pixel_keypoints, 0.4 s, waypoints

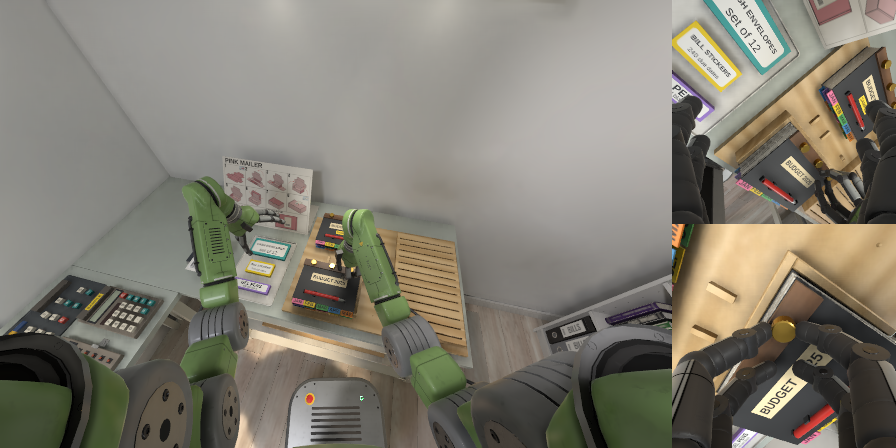R 37 166 803, -10 66 74, 35 72 -60, 17, tips 19 -16 147, 18 17 147, -18 15 147, -18 -14 147. L -247 33 760, 27 40 88, 71 -70 9, 126, tips 18 74 147, 18 -74 147, -18 -74 147, -18 74 147. Base. Camera 844, 0 -63 -77

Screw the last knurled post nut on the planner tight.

R514538504511559506508565519t500508496i500487494m500489495r500511495 L404491500
